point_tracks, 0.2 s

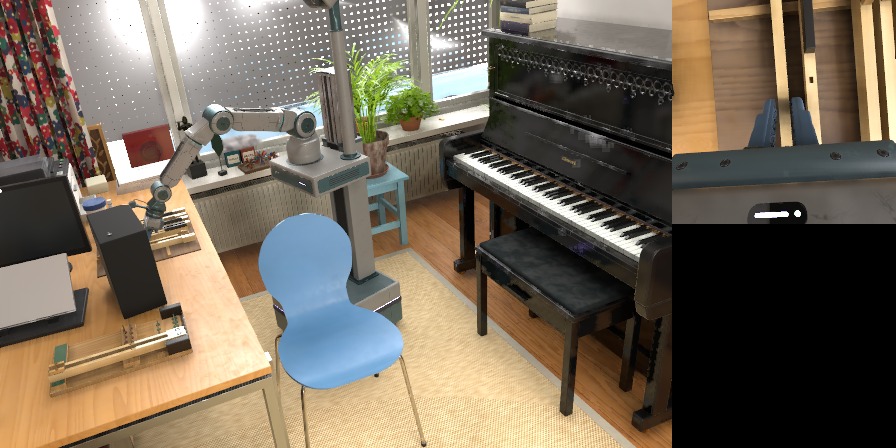R -752 77 2298, -36 90 24, -36 -37 86, 16. Base. Camera 1039, -12 -89 -44
0: (152.4, 214.9, 2.268)
1: (144.1, 244.3, 2.282)
2: (143.4, 240.7, 2.313)
base: (0.000, 0.000, 0.000)

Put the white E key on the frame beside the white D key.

0: (153.3, 216.9, 2.272)
1: (144.7, 246.3, 2.285)
2: (144.0, 242.6, 2.316)
